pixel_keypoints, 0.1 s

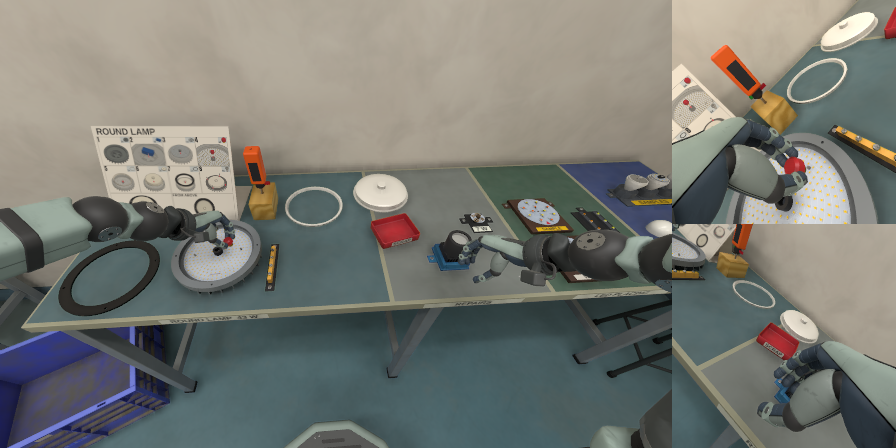R 277 92 529, -31 68 66, -26 -73 63, 30, tips 12 18 105, 18 61 106, 3 60 105, -10 61 102. L -271 39 641, 24 66 71, -14 75 -65, 15, tips 13 -24 104, 20 -52 105, 4 -53 104, -8 -37 47. Base. Camera 1455, 0 -68 -73

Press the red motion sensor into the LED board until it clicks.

R682507490651582500635552501t500500500i500500500m500500500r500500500 L357469522379524531383515516t501490497i499506498m500505498r500500500 B500500500
